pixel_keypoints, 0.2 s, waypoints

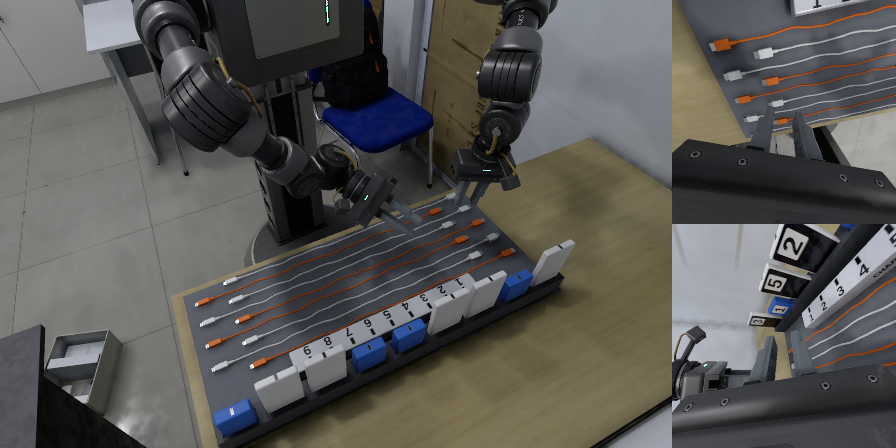R 154 2 827, 82 57 -7, -48 74 47, 20. L 283 -55 883, -7 63 77, -100 -3 -7, 25. Base. Camera 1529, -5 -67 -74

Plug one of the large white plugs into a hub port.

R526450500 L651412509624476502641470512 B500500500
